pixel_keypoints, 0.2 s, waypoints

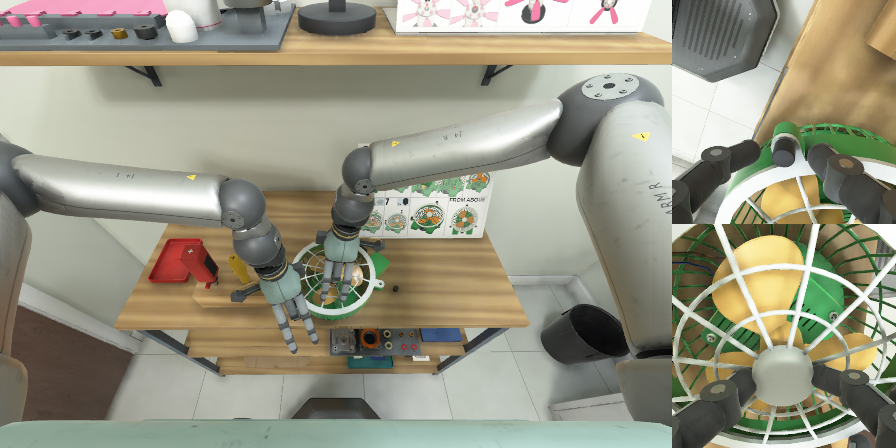R -6 111 656, -17 66 73, 0 74 -67, 32, tips 0 -26 143, 23 77 145, 0 24 146, -23 78 145. L -99 184 604, 14 66 74, -35 -66 66, 30, tips 0 25 145, 23 -102 129, 0 -23 146, -23 -102 129. Base. Head 0 50. Camera 695, 0 -64 -77

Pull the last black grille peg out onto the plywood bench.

R506524511497558502497577517t500531487i500499501m500452472r500500500 L441575502455604497458627506t500495500i500500500m500504500r500500501 B500500500
